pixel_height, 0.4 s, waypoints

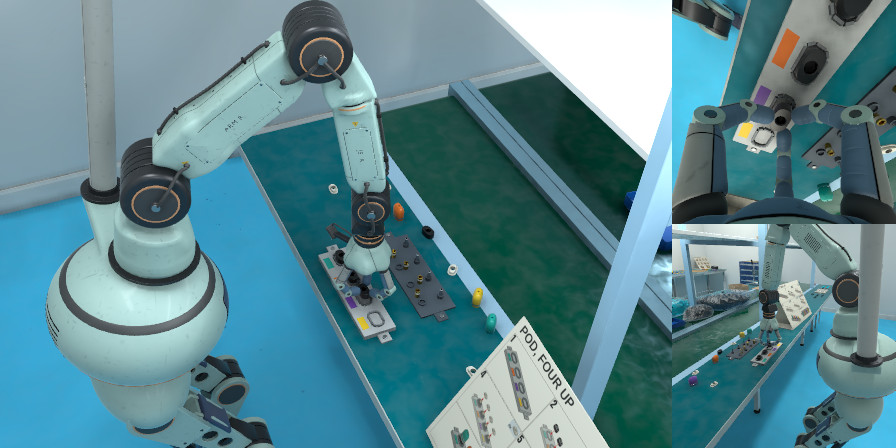R 78 1315 1194, 0 100 0, 93 0 37, 22, tips 0 -20 132, 16 8 132, -16 9 133. Base. Camera 1348, 1 69 73, 100 -1 0

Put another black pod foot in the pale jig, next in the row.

R365291029500503500497t500501500i499499499m502498499 B500500500
